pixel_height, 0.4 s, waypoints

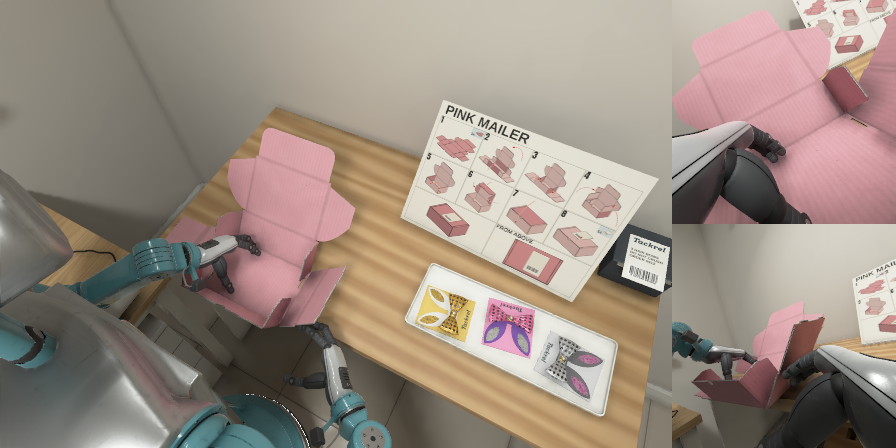R -127 833 242, -82 40 40, 30 -29 91, 90, tips 15 -4 124, 21 100 126, 4 101 125. L -267 855 444, 30 95 -10, -47 6 -88, 91, tips 15 7 125, 21 -99 126, 4 -100 125. Base. Camera 873, -5 83 55, 100 6 0

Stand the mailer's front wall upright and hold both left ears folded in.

R266361074485480506484t500507500i500490500m500490500 L245266013500500500499t500499500i500500500m500500501 B500500500
